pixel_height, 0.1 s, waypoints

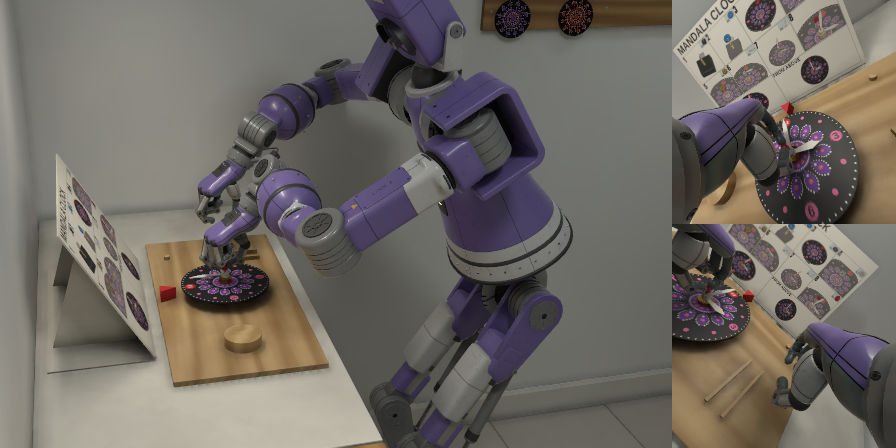R -237 838 1898, 0 100 0, -86 0 -51, 13, tips 17 27 107, 17 66 108, 7 43 74, -10 40 66. L -205 854 1696, 0 100 0, 90 0 43, 1, tips 18 -34 106, 19 -56 108, 7 -45 63, -10 -42 56. Base. Camera 921, 1 40 92, 100 -3 0

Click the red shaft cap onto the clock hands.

R218222083500498500500t500500500i500500500m500500500r500501500 L223271063500500500501t500492496i501507496m500500500r500501500 B500500500
